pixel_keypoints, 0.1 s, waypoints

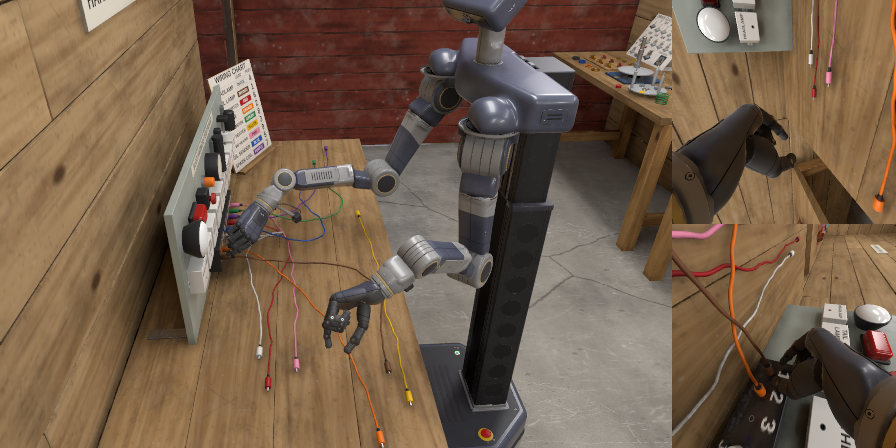R -292 67 1495, -77 57 29, 7 52 -85, 11, tips 15 29 124, 15 65 126, 7 44 74, -9 40 66, -21 39 59. L 5 240 1071, -28 92 -27, 93 19 -31, 13, tips 15 -27 124, 15 -67 125, 7 -44 74, -10 -40 66, -21 -39 60. Base. Camera 1733, 0 -85 -52

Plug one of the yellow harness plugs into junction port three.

R440485487410513498407524493t500499500i500501500m500500500r500500500l500500500 L518592500510682498493673500t500501500i500500500m500500499r500500499l501500500 B500500500
